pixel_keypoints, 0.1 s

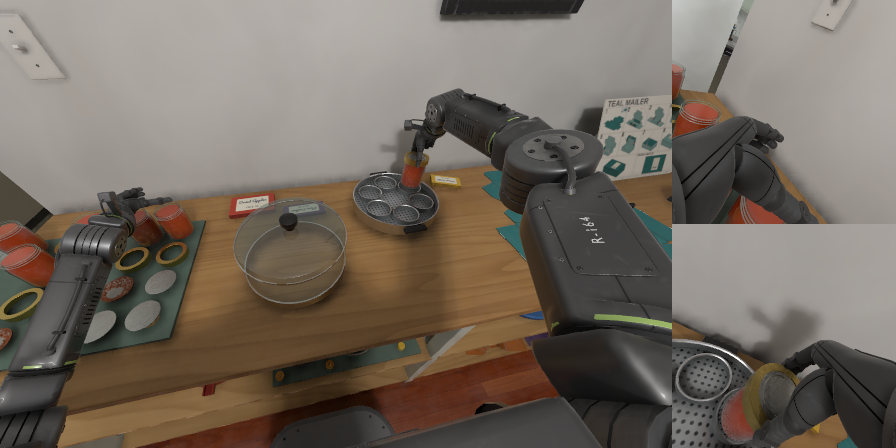R 258 -215 717, 0 71 71, 14 -70 70, 69, tips 13 -2 105, 20 80 107, 5 79 106, -9 36 47, -18 35 43. L -474 -73 580, 33 -43 84, 94 25 -24, 81, tips 12 11 103, 18 -89 104, 3 -90 106, -11 -90 102, -24 -88 86. Base. Head -11 45. Camera 1280, 0 -70 -71

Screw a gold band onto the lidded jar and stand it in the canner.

R590341503581408511578391496t501534499i499488502m500481497r500499500l500500500 L261483499332463499303450499t500500500i500500500m500500500l500500500 B500500500
